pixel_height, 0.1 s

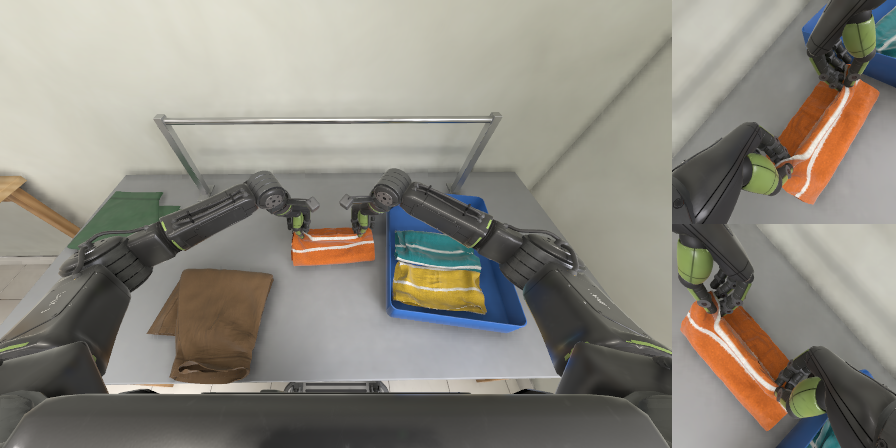R 73 560 399, 0 95 -30, -35 28 90, 0, tips 17 45 122, 22 58 126, 4 54 124, -13 51 122, -28 53 109. L -102 559 392, 0 96 -29, -34 -28 -90, 0, tips 17 -45 121, 20 -58 126, 4 -56 125, -13 -51 122, -28 -54 109. Base. Head 0 52. Camera 652, 0 79 61, 100 0 0

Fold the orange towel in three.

R358229082495501500500t501516492i498485494m500495498r500500500l500500500 L301231083495500500500t501485493i500515494m500506497r500500500l500500500 B500500500
